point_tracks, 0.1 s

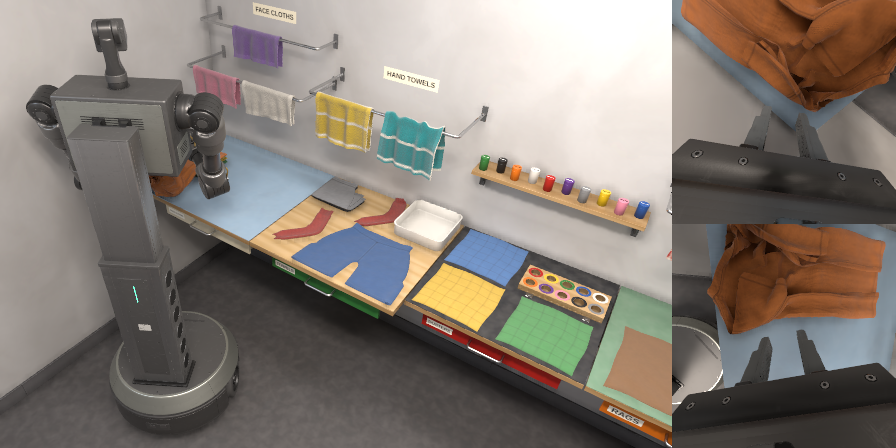R -680 -258 2301, -7 45 89, 34 -83 45, 34. L -830 -310 2365, -2 47 88, -25 85 -46, 34. Base. Camera 2112, 3 -80 -60
0: (173.6, 147.9, 2.194)
1: (176.1, 168.6, 2.289)
2: (182.0, 159.0, 2.313)
10: (141.5, 137.4, 2.259)
11: (147.2, 158.6, 2.352)
12: (152.1, 149.1, 2.377)
base: (0.000, 0.000, 0.000)

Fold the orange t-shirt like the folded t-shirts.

0: (173.7, 147.9, 2.195)
1: (176.2, 168.6, 2.289)
2: (182.1, 159.0, 2.314)
10: (141.6, 137.4, 2.259)
11: (147.3, 158.5, 2.353)
12: (152.3, 149.0, 2.377)
